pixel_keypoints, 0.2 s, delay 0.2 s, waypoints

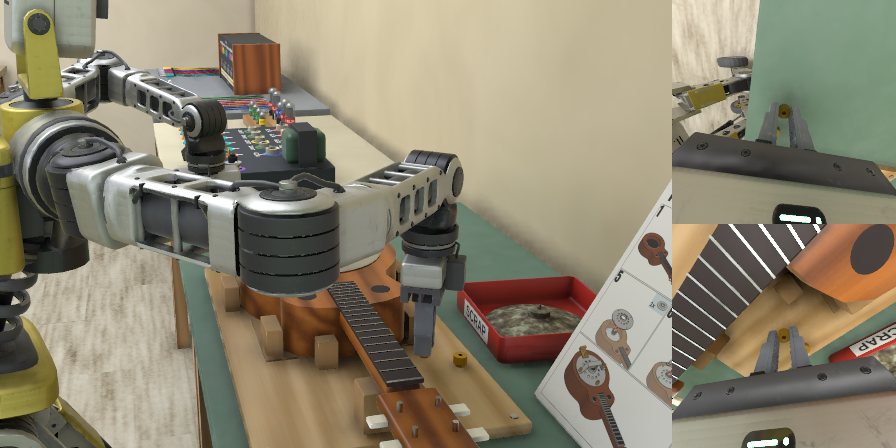R 109 145 994, 0 95 31, 25 -30 92, 16. L -224 20 1427, 0 95 31, 96 -8 26, 16. Base. Camera 485, 0 -95 -31

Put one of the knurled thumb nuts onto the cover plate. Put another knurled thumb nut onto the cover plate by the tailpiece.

R562446519555587528566580509 L387378471394477473385481470 B499500500
